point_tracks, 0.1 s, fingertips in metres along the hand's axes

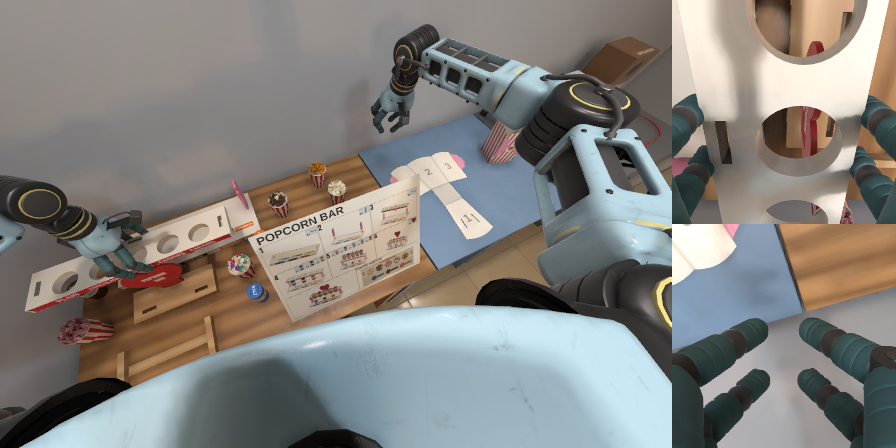R 150 -299 667, -5 23 97, -99 9 -7, 17, tips 19 -17 131, 19 17 131, -19 17 131, -19 -17 131. L -470 70 530, 1 48 88, 42 79 -44, 81, tips 19 47 131, 19 -50 131, -19 -50 132, -19 47 131. Base. Head -13 62. Camera 685, 0 -47 -88
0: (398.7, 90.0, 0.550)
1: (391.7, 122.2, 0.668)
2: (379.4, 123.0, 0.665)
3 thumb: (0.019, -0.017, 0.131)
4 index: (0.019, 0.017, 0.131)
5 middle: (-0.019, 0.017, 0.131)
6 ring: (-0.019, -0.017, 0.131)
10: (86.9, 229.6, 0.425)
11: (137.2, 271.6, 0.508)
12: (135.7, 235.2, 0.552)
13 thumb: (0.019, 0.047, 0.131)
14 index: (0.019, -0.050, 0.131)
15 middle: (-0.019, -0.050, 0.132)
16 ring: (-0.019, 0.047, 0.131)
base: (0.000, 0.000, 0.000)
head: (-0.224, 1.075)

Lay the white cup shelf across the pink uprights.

0: (398.8, 90.1, 0.550)
1: (391.8, 122.3, 0.668)
2: (379.4, 123.0, 0.665)
3 thumb: (0.019, -0.017, 0.132)
10: (102.4, 195.7, 0.464)
11: (146.7, 237.1, 0.552)
12: (144.3, 210.1, 0.588)
13 thumb: (0.019, 0.018, 0.127)
14 index: (0.019, -0.004, 0.123)
15 middle: (-0.019, -0.004, 0.123)
16 ring: (-0.019, 0.003, 0.122)
